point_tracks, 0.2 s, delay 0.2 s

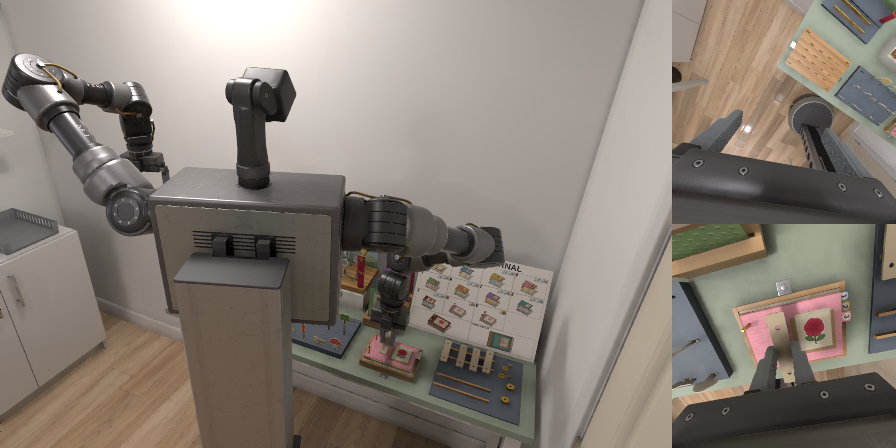R 162 365 1330, -3 89 45, 91 20 -35, 21. L -571 -98 1287, -3 89 45, 100 6 -6, 110. Base. Camera 1797, 3 -89 -45
0: (389.9, 308.3, 1.276)
1: (380.4, 337.0, 1.337)
2: (392.9, 341.0, 1.323)
10: (140.2, 152.8, 1.233)
11: (168.0, 192.2, 1.283)
12: (126.6, 189.7, 1.291)
base: (0.000, 0.000, 0.000)

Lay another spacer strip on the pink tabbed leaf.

0: (380.4, 305.0, 1.290)
1: (372.4, 333.9, 1.350)
2: (382.9, 337.2, 1.337)
10: (140.2, 152.7, 1.232)
11: (168.0, 192.1, 1.282)
12: (126.6, 189.7, 1.290)
